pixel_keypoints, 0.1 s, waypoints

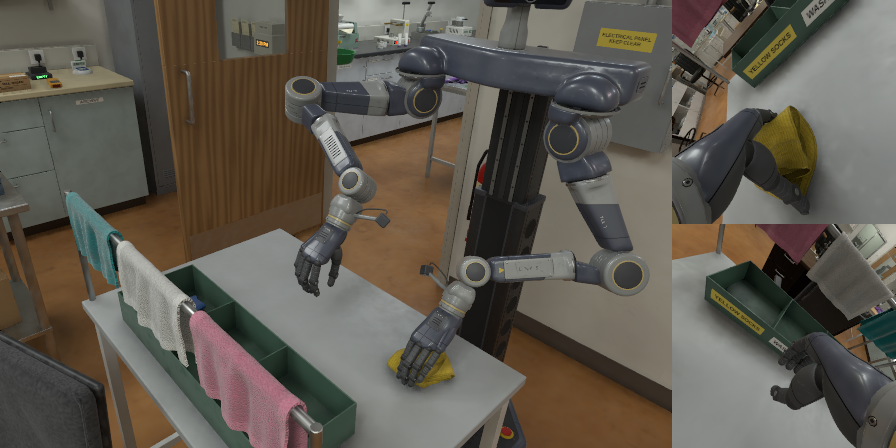R -29 138 1116, -4 89 46, -70 31 -64, 34, tips 14 23 125, 21 71 126, 4 72 125, -12 72 122, -28 74 109. L 193 311 1114, -4 89 46, 75 -28 60, 96, tips 15 23 117, 21 -114 120, 4 -117 121, -12 -115 117, -28 -110 98. Base. Camera 794, 4 -89 -46

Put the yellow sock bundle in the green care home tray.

R488521500496582502476598498t500500500i500500500m500500500r500500500l500500500 L591641500601688500567722500t500494503i500517505m500518504r500515505l500512507 B500500500
